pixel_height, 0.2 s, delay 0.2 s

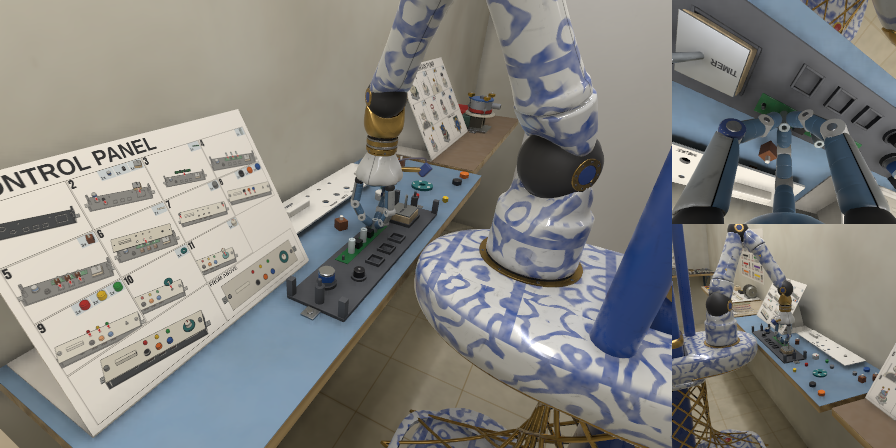R 95 396 753, 0 100 0, -51 0 -86, 8, tips 0 -12 146, 11 6 146, -10 6 146. Base. Camera 433, 2 48 88, 100 -3 0

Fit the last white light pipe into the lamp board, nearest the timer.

R374219037500500500508t500495500i504502500m496502500
